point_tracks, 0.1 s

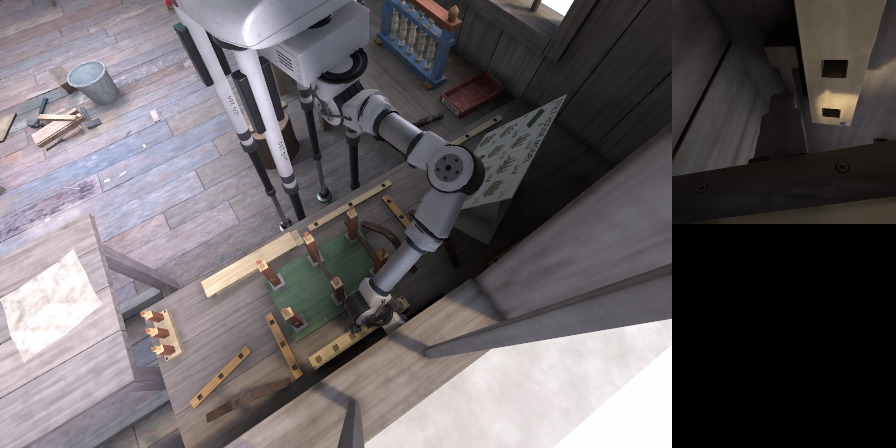R 190 272 880, 59 35 73, -48 -58 66, 0. Base. Camera 956, -6 -43 -90
0: (381.4, 312.2, 0.793)
1: (403.5, 320.8, 0.874)
2: (399.2, 315.4, 0.887)
base: (0.000, 0.000, 0.000)

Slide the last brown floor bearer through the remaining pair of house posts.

0: (394.2, 304.3, 0.802)
1: (415.2, 312.7, 0.883)
2: (410.7, 307.4, 0.896)
